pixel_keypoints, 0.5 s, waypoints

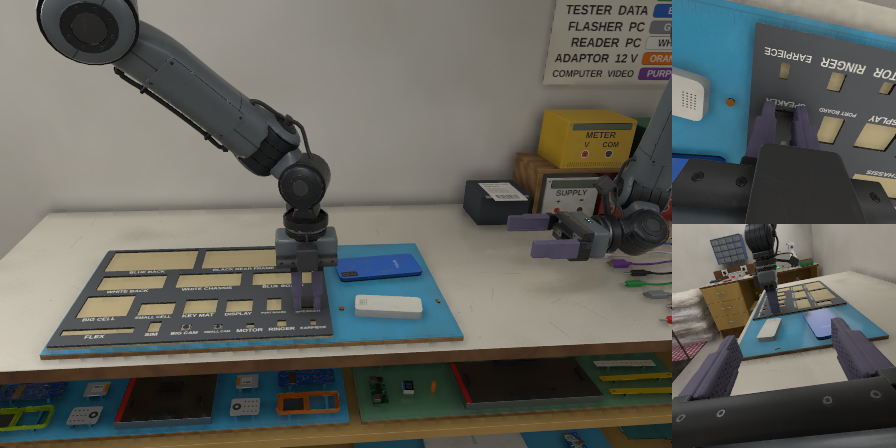R 329 20 917, -100 2 -9, -9 -41 91, 94. L -47 125 874, -1 92 40, -100 3 -9, 20. Base. Camera 499, 1 -91 -40

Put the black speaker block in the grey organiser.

R753513500 L469513500453614499487611501
